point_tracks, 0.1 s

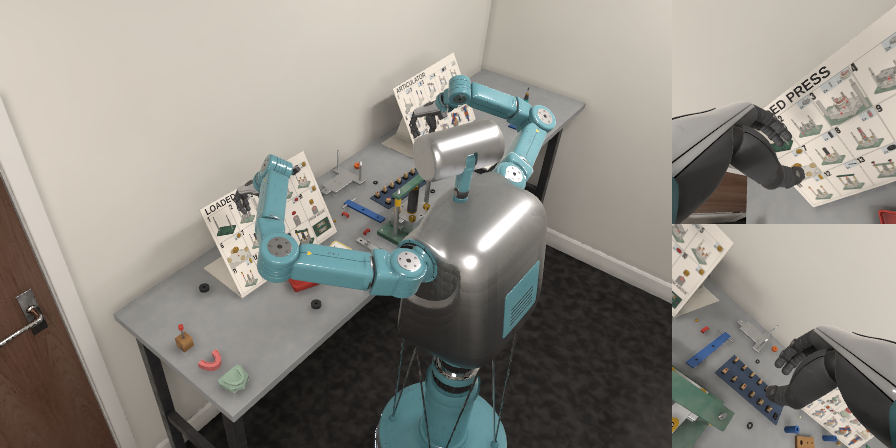R 284 -291 2038, 0 76 65, -75 -42 50, 28, tips 15 25 124, 23 69 125, 7 68 126. L -237 -35 1801, 0 77 64, 86 33 -40, 43, tips 15 -18 124, 24 -75 125, 6 -76 125. Base. Camera 1388, 0 -76 -64
0: (424.8, 101.9, 1.960)
1: (427.6, 136.9, 2.025)
2: (415.5, 131.8, 2.050)
3: (0.015, 0.025, 0.124)
4: (0.023, 0.069, 0.125)
5: (0.007, 0.068, 0.126)
10: (249.5, 177.3, 1.724)
11: (261.9, 214.5, 1.788)
12: (244.5, 207.5, 1.813)
13: (0.015, -0.018, 0.124)
14: (0.024, -0.075, 0.125)
15: (0.006, -0.076, 0.125)
base: (0.000, 0.000, 0.000)

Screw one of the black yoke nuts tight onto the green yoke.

0: (425.0, 101.8, 1.960)
1: (427.7, 136.9, 2.026)
2: (415.7, 131.8, 2.050)
3: (0.015, 0.026, 0.124)
10: (249.7, 177.1, 1.724)
11: (262.1, 214.3, 1.789)
12: (244.7, 207.4, 1.813)
base: (0.022, 0.052, -0.002)
